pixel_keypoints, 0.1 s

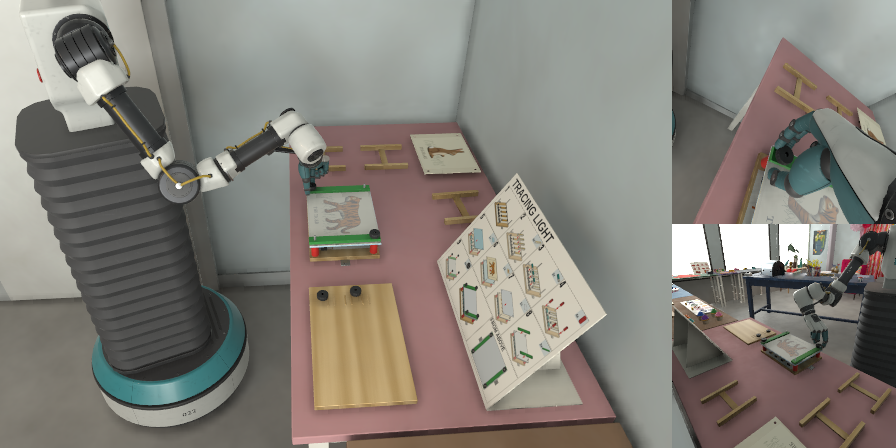R -76 -105 1457, 0 78 63, 7 -63 78, 30, tips 17 27 125, 24 67 126, 8 76 127, -10 40 66, -21 39 59. Base. Camera 906, 1 -78 -62

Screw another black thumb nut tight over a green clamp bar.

R475385505475446507477434502t498499500i500499500m499491498r500500500l500501499 B500500500
